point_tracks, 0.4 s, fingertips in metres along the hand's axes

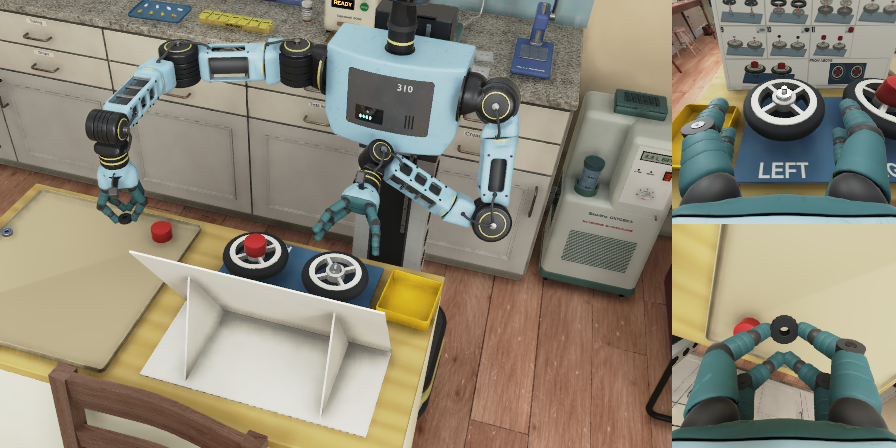R -467 -28 1566, -3 76 65, -99 8 -14, 22, tips 18 -19 130, 19 20 131, -19 5 130, -19 -5 130. L 24 32 1524, -31 84 -44, -95 -23 22, 112, tips 19 66 131, 19 -66 131, -19 -66 131, -19 66 131. Base. Camera 1112, 4 -76 -64
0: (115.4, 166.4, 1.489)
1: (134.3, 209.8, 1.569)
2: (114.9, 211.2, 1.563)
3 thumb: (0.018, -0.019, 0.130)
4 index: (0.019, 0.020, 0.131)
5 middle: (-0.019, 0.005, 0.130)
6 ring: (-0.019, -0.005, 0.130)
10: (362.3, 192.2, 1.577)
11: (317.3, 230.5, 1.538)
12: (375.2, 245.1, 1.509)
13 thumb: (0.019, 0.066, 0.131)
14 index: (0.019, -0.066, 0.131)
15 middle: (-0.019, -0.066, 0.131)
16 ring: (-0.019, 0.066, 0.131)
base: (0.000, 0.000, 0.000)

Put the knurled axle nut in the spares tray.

0: (109.5, 193.1, 1.547)
1: (124.2, 234.5, 1.625)
2: (112.2, 234.4, 1.624)
3 thumb: (0.018, -0.004, 0.125)
4 index: (0.019, -0.003, 0.122)
5 middle: (-0.019, -0.014, 0.119)
6 ring: (-0.019, 0.014, 0.119)
10: (362.2, 192.2, 1.577)
11: (317.2, 230.6, 1.538)
12: (375.2, 245.1, 1.509)
